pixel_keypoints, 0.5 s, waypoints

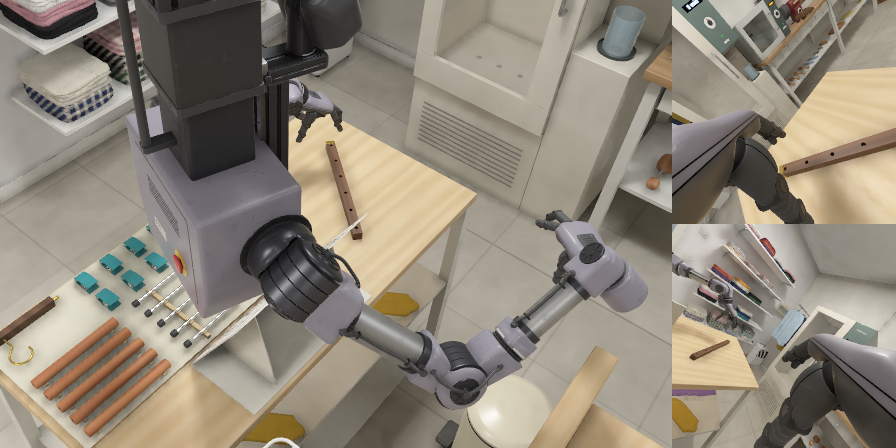R 429 52 1478, -15 23 96, -15 -97 21, 96, tips 15 -12 123, 26 105 124, 5 106 125, -11 40 67, -27 38 60. L -45 -246 1979, -4 65 76, -87 35 -35, 96, tips 15 12 123, 26 -105 124, 5 -106 125, -11 -40 67, -27 -38 60. Base. Camera 2231, 5 -68 -73

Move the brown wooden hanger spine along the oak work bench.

R740518500718580500706496500t500500500i500500500m500500500r500499501l500500500 L511351503486405506528399496t500500500r500500500l500500500 B500500500
